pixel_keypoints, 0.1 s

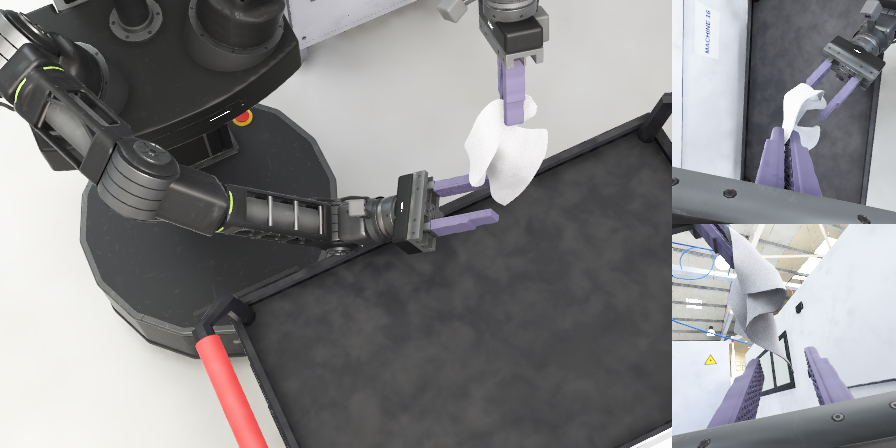R 215 -36 1576, 81 -17 -57, -12 90 -43, 46. L 226 -143 1436, 11 79 60, -19 -57 80, 4. Camera 2539, -5 -39 -92

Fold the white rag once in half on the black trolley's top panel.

R588482497660426496657488495 L672207500671324502678340499
